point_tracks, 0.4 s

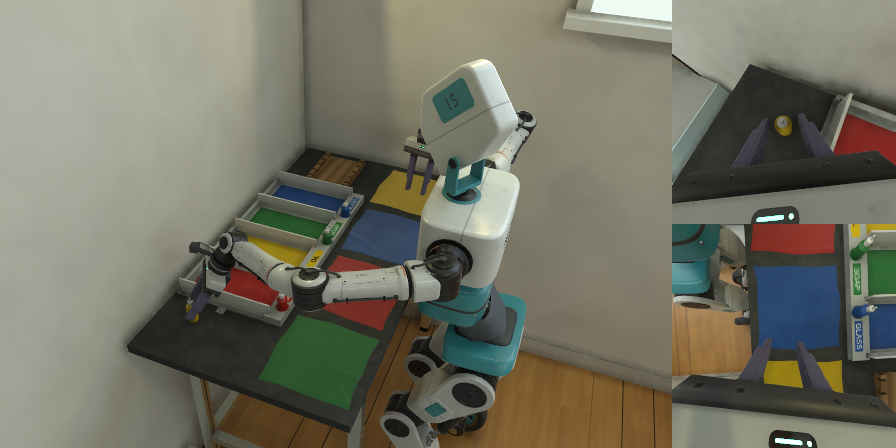R 270 -120 1982, -16 90 40, -83 -34 44, 46. L -412 239 1668, -55 72 42, -18 -59 79, 53. Base. Camera 2058, 1 -80 -60
0: (422.6, 154.0, 1.933)
1: (423.7, 190.7, 1.967)
2: (406.3, 184.6, 1.996)
10: (209.3, 278.1, 1.617)
11: (190.3, 298.1, 1.696)
12: (189.9, 316.2, 1.639)
base: (0.000, 0.000, 0.000)

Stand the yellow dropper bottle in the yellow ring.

10: (209.4, 278.2, 1.617)
11: (190.4, 299.1, 1.693)
12: (190.0, 315.2, 1.642)
